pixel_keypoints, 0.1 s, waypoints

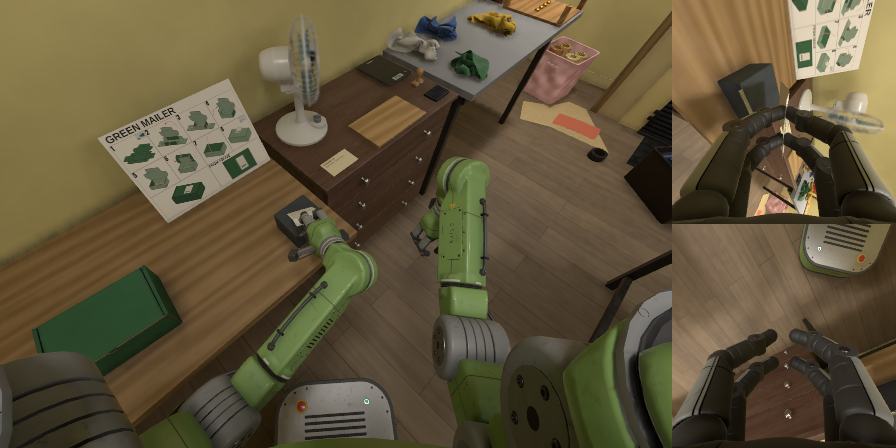R 247 57 780, 0 57 82, -96 23 -16, 12, tips 19 -15 146, 18 14 146, -18 14 147, -18 -14 146. L -66 -6 751, -38 -38 85, -18 -87 -46, 0, tips 18 7 145, 18 -3 146, -18 -5 145, -18 5 146. Base. Camera 817, 0 -55 -84

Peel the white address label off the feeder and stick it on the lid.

R584478515579514517568525507t500500500i500500500m500500500r500500500 L464538473463496485464511488t500477486i500535475m500533477r500464474 B500500500
